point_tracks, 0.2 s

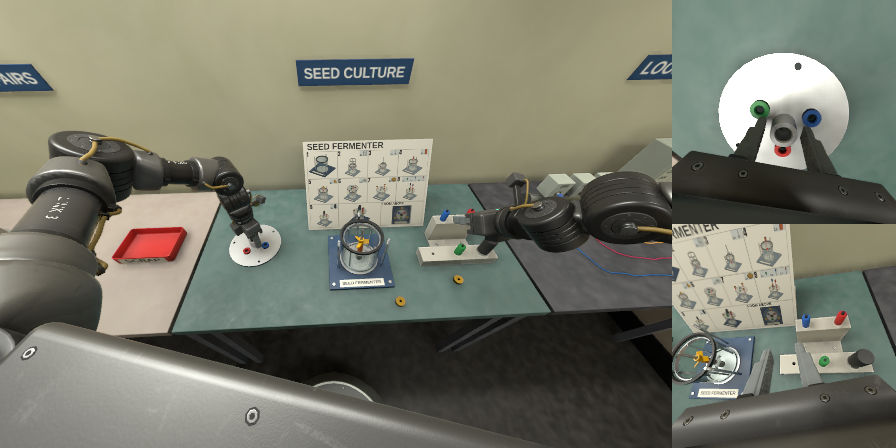R 338 -15 588, -15 -7 99, 98 -16 13, 31. L -296 58 807, 0 64 76, 72 53 -45, 48. Base. Camera 685, 0 -65 -76
0: (504.7, 220.2, 0.470)
1: (455.0, 218.9, 0.585)
2: (472.5, 215.9, 0.592)
10: (242.5, 216.8, 0.715)
11: (258.3, 244.5, 0.792)
12: (247.8, 233.7, 0.822)
base: (0.000, 0.000, 0.000)

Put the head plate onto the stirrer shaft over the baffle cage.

10: (242.5, 216.9, 0.715)
11: (255.3, 241.4, 0.800)
12: (250.6, 236.6, 0.814)
base: (0.000, 0.000, 0.001)
